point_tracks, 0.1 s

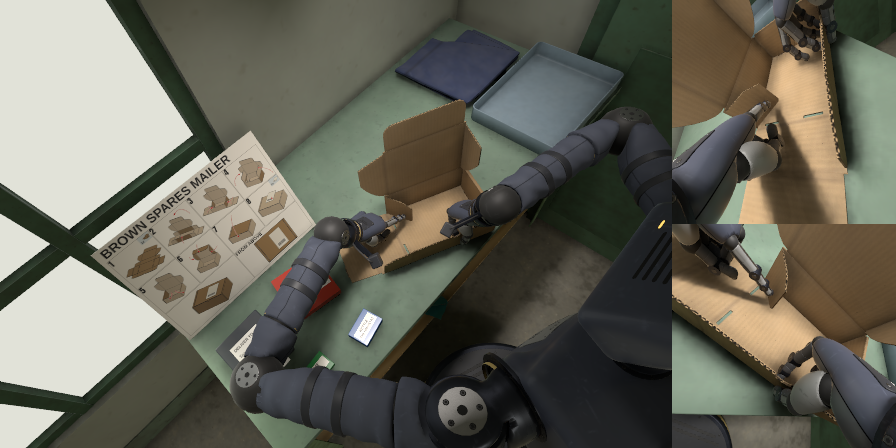R 302 34 961, 23 66 71, -35 -62 70, 20, tips 15 40 123, 21 55 125, 4 96 127, -12 51 121, -28 50 109. L 99 55 1010, 14 50 86, -67 68 -29, 0, tips 26 -84 87, 27 -145 96, 5 -40 64, -10 -38 59, -21 -38 54. Camera 1712, -14 -50 -86
0: (460.2, 202.4, 0.875)
1: (465.5, 242.9, 0.947)
2: (455.9, 232.0, 0.975)
3: (0.015, 0.040, 0.123)
4: (0.021, 0.055, 0.125)
5: (0.004, 0.096, 0.127)
6: (-0.012, 0.051, 0.121)
7: (-0.028, 0.050, 0.109)
10: (371.2, 220.6, 0.908)
11: (371.6, 247.4, 1.007)
12: (376.7, 241.9, 1.013)
13: (0.026, -0.084, 0.087)
14: (0.027, -0.145, 0.096)
15: (0.005, -0.040, 0.064)
16: (-0.010, -0.038, 0.059)
17: (-0.021, -0.038, 0.054)

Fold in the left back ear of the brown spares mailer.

0: (458.9, 203.4, 0.886)
1: (463.1, 242.1, 0.960)
2: (457.2, 235.7, 0.978)
3: (0.016, 0.054, 0.119)
4: (0.021, 0.045, 0.121)
5: (0.004, 0.114, 0.126)
6: (-0.012, 0.049, 0.120)
10: (376.1, 214.4, 0.920)
11: (376.1, 241.5, 1.020)
12: (380.9, 235.9, 1.026)
13: (0.026, -0.083, 0.088)
14: (0.023, -0.148, 0.091)
15: (0.005, -0.041, 0.065)
16: (-0.010, -0.038, 0.058)
17: (-0.021, -0.038, 0.055)
